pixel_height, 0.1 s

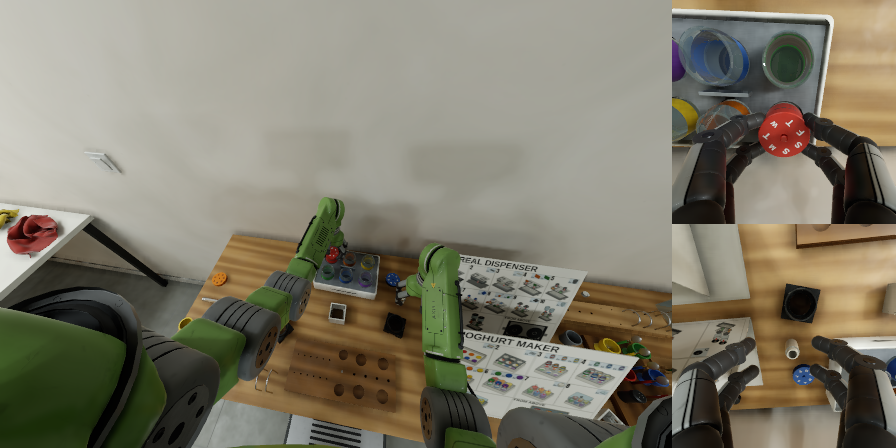R 256 735 283, 0 100 0, -98 0 22, 62, tips 18 -39 147, 18 39 146, -18 39 146, -18 -39 147. L -17 783 501, 0 100 0, -98 0 19, 38, tips 20 27 145, 18 -28 145, -18 -27 146, -18 27 145. Base. Camera 877, 0 77 64, 100 0 0

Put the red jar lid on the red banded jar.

R412299143500500500501t500500500i500500500m500500500r500500500 L331251098500500500485t499471488i502542480m502541480r502458479 B500500500
